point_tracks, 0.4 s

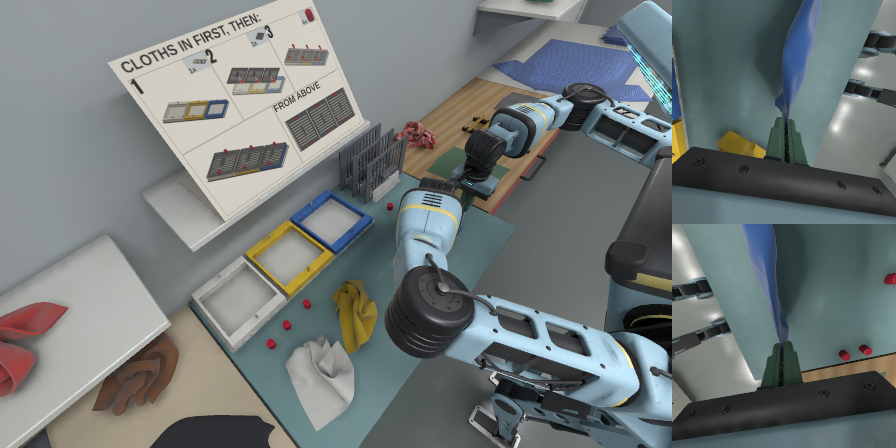R 383 -53 889, 9 64 76, -70 -50 51, 2. L 232 74 799, 9 65 75, 71 49 -51, 2. Base. Camera 821, -9 -64 -76
0: (474.6, 174.0, 0.798)
1: (467.4, 206.8, 0.883)
2: (460.5, 203.3, 0.895)
10: (428.2, 221.0, 0.709)
11: (425.4, 252.8, 0.794)
12: (418.2, 248.3, 0.805)
base: (0.000, 0.000, 0.000)

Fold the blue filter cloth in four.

0: (492.0, 175.7, 0.760)
1: (483.0, 209.8, 0.846)
2: (475.8, 206.3, 0.857)
10: (447.4, 226.5, 0.671)
11: (442.1, 259.5, 0.755)
12: (434.6, 254.9, 0.766)
